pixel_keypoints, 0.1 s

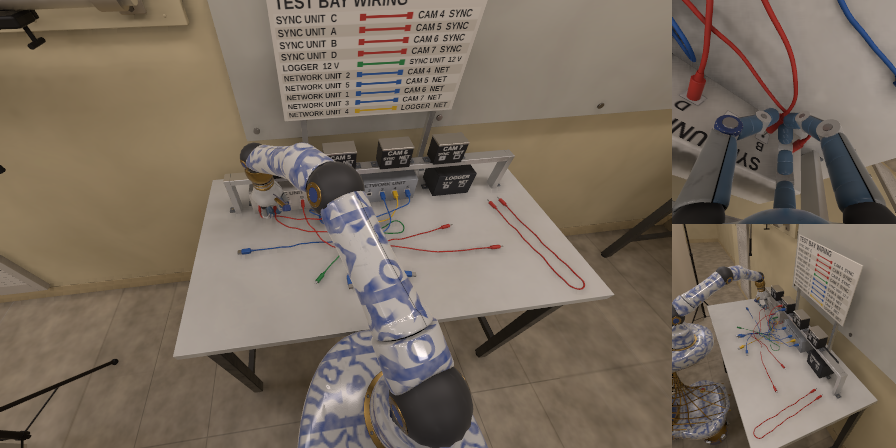R -207 -40 909, -2 50 87, -96 25 -16, 5, tips 0 -15 146, 5 5 145, -6 6 144. Base. Head -8 50. Camera 1524, 0 -64 -77

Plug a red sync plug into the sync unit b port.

R430446507439478505434480507t500515493i485489489m514490490 B500500500
